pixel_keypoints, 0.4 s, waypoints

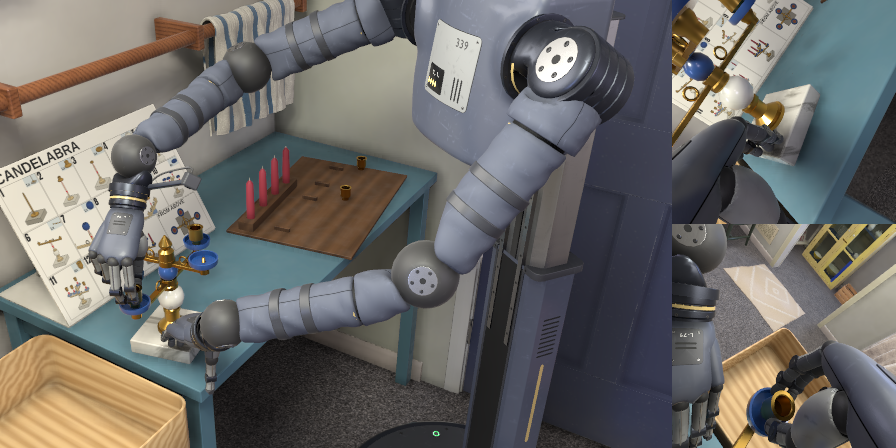R -335 111 1209, -2 87 49, -13 49 -86, 19, tips 15 28 124, 24 63 125, 7 62 125, -10 40 60, -21 39 54. L -242 242 1284, -20 80 57, 48 58 -66, 96, tips 15 12 123, 21 -106 124, 4 -106 125, -13 -107 122, -28 -104 102. Base. Camera 882, 3 -87 -49

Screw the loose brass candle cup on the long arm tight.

R289506499300593494294606505t503520494i498492497m499490496r500501497l500502497 L368632501374740502352675500t500500500i500501500m499500500 B500500500
